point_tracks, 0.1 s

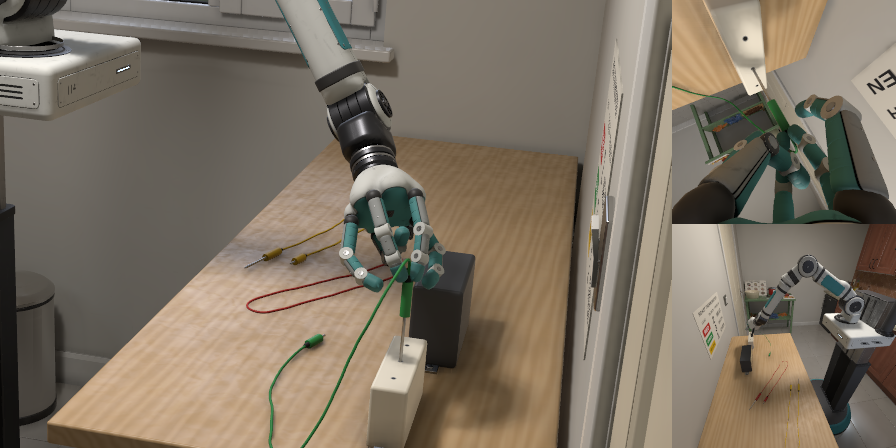R 82 60 1348, 20 81 -55, 22 -58 -78, 19, tips 0 28 100, 33 -11 146, 9 9 149, -8 9 148, -33 -11 146. Camera 658, 6 -95 -31
0: (380.7, 193.8, 1.413)
1: (398.6, 281.9, 1.363)
2: (407.2, 264.0, 1.332)
3: (0.000, 0.028, 0.100)
4: (0.033, -0.011, 0.146)
5: (0.009, 0.009, 0.149)
6: (-0.008, 0.009, 0.148)
7: (-0.033, -0.011, 0.146)

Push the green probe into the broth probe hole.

0: (379.8, 202.8, 1.417)
1: (399.3, 287.6, 1.360)
2: (404.5, 276.9, 1.342)
4: (0.034, -0.011, 0.147)
5: (-0.001, 0.007, 0.145)
6: (0.001, 0.009, 0.145)
7: (-0.033, -0.011, 0.147)
